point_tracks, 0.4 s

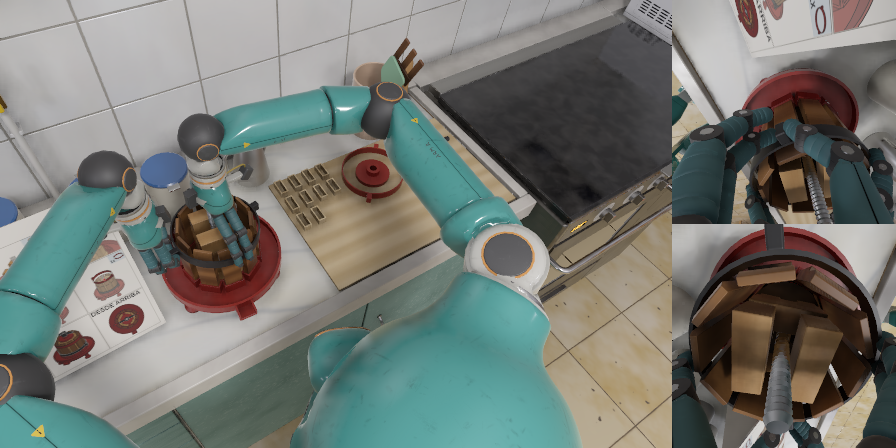R -227 10 922, -11 60 79, 67 63 -39, 126, tips 0 -90 136, 12 88 137, -12 88 137. L -302 51 870, 5 49 87, -25 -83 49, 7, tips 0 8 145, 12 -19 147, -12 -12 146. Base. Camera 924, 6 -58 -81
0: (208.9, 186.4, 0.826)
1: (193.7, 204.3, 0.950)
2: (238.3, 253.2, 0.893)
3: (0.000, -0.090, 0.136)
4: (0.012, 0.088, 0.137)
5: (-0.012, 0.088, 0.137)
10: (139.6, 217.8, 0.766)
11: (165.8, 245.1, 0.876)
12: (167.0, 257.9, 0.863)
13: (0.000, 0.008, 0.145)
14: (0.012, -0.019, 0.147)
15: (-0.012, -0.012, 0.146)
base: (0.000, 0.000, 0.000)

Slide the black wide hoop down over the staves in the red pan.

0: (208.9, 186.0, 0.827)
1: (194.0, 203.8, 0.951)
2: (238.0, 252.9, 0.894)
3: (0.000, -0.077, 0.143)
4: (0.012, 0.079, 0.142)
5: (-0.012, 0.076, 0.143)
10: (139.7, 218.1, 0.765)
11: (165.9, 247.1, 0.874)
12: (166.9, 256.7, 0.864)
13: (0.000, -0.008, 0.137)
15: (-0.012, 0.007, 0.137)
